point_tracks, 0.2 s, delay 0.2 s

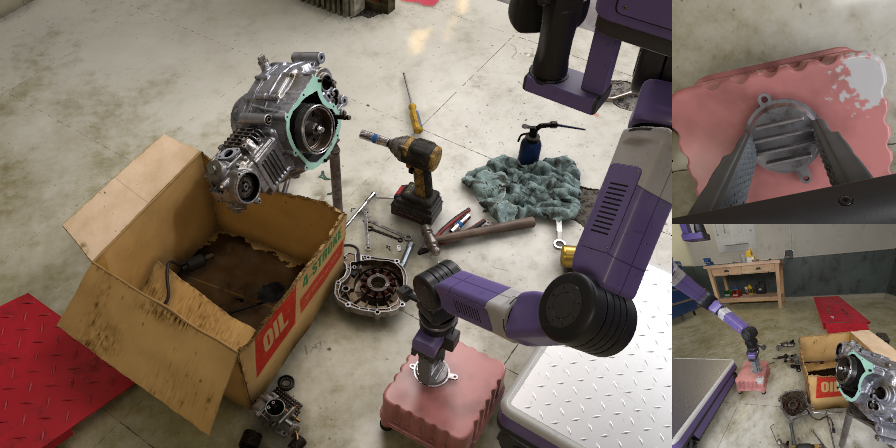R 195 289 1563, 3 69 73, 52 -63 57, 54. Camera 1481, -3 -69 -72
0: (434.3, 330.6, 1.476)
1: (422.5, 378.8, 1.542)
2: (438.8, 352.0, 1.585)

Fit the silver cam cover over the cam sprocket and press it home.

0: (434.6, 326.0, 1.467)
1: (423.9, 372.8, 1.536)
2: (438.0, 349.6, 1.572)
